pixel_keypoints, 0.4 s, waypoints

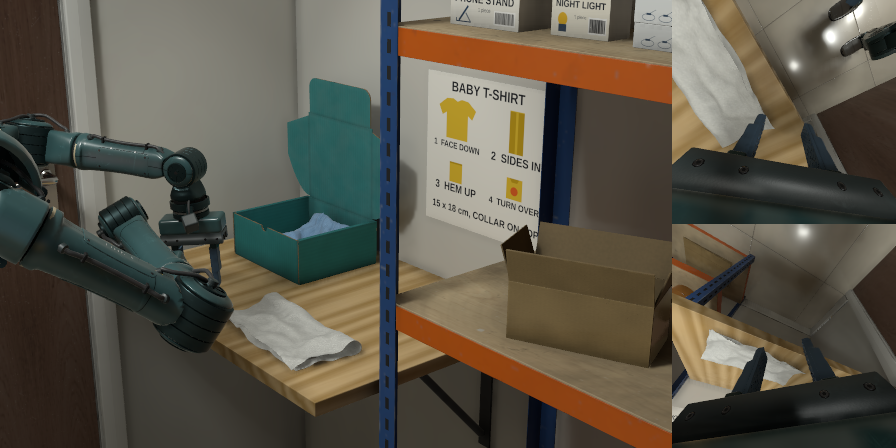R -264 153 1668, 30 76 58, -94 14 30, 50. L -244 100 1814, 8 95 30, -99 5 12, 51. Base. Camera 754, -1 -95 -31

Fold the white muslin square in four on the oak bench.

R294556517337641512306630522 L368499497353591500384601485
